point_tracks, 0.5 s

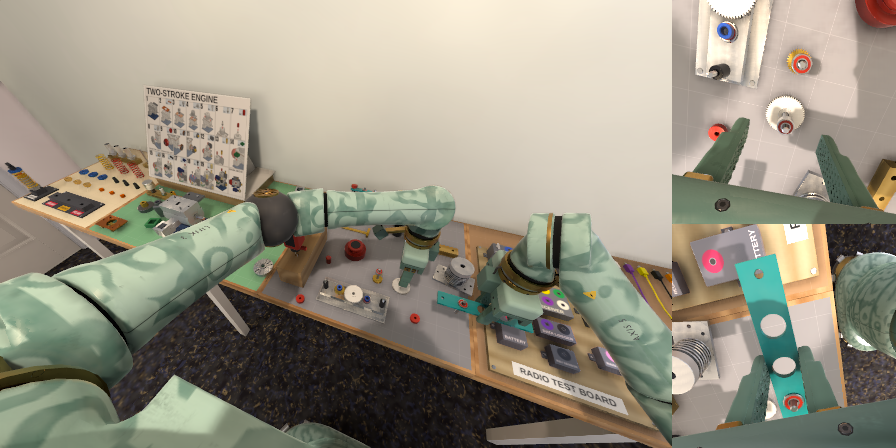R 294 171 446, -1 71 71, -34 66 -67, 27. L 174 116 560, -1 71 71, 34 -66 67, 63. Base. Head 20 45. Camera 561, 0 -71 -71
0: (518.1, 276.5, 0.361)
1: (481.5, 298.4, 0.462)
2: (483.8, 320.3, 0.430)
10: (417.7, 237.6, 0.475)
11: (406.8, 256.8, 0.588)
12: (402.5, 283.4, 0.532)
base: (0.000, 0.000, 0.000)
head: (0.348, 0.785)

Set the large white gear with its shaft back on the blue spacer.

0: (517.9, 276.4, 0.361)
1: (481.9, 304.3, 0.452)
2: (482.9, 313.6, 0.439)
10: (419.2, 237.9, 0.477)
11: (408.2, 256.8, 0.590)
12: (404.0, 283.4, 0.535)
